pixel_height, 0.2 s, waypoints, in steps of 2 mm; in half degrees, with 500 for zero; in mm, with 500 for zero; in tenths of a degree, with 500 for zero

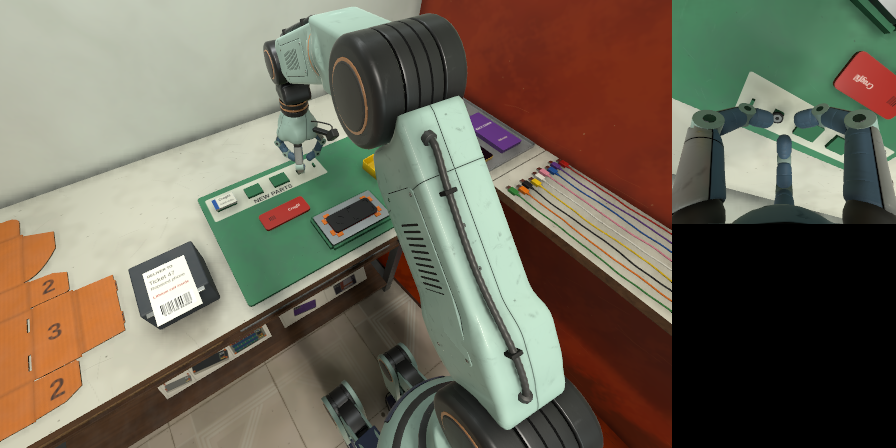R -85 527 575, 1 100 0, -84 1 -54, 26, tips 0 -21 133, 18 10 132, -18 11 132. Base. Camera 1384, 0 81 59, 100 0 0

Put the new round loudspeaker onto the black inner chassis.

R298160424501500500499t500501499i500500500m500500500 B500500500
